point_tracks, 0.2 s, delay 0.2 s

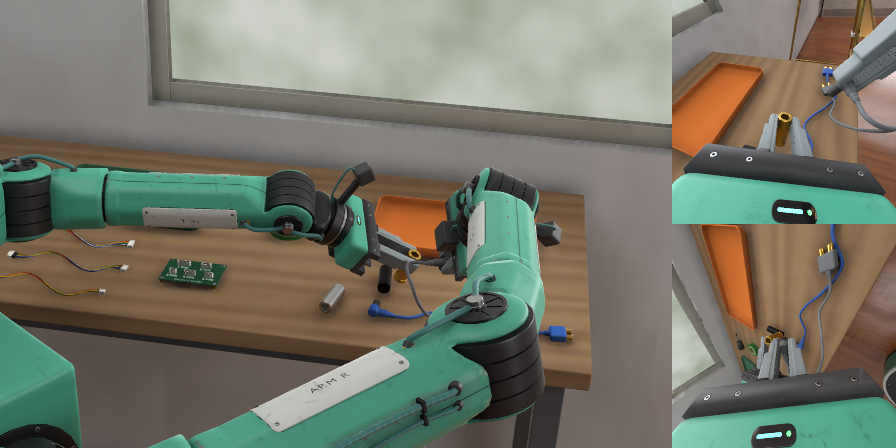R 158 50 1557, -21 36 91, 9 93 -35, 13. L 105 50 1645, 82 38 43, 7 69 -72, 19. Camera 1736, 3 -87 -48
0: (476.7, 228.2, 1.448)
1: (447.0, 247.9, 1.563)
2: (450.0, 270.6, 1.551)
10: (340.1, 226.3, 1.592)
11: (408.3, 266.6, 1.630)
12: (405.3, 247.8, 1.659)

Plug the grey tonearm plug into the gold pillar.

0: (471.0, 230.3, 1.465)
1: (444.8, 258.3, 1.576)
2: (444.6, 271.4, 1.568)
10: (350.1, 237.4, 1.605)
11: (419.7, 277.0, 1.632)
12: (422.4, 265.4, 1.642)
